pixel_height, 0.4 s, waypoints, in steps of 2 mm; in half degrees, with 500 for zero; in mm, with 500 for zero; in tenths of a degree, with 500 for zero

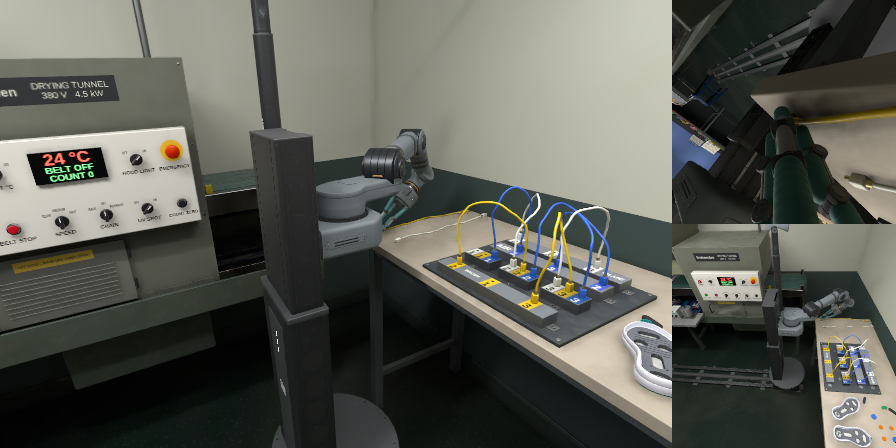R 137 513 1348, -67 60 -44, 50 80 33, 17. Base. Camera 1385, -2 34 94, 100 5 0

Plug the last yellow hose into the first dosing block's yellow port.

R381219457492502479483 B499500500
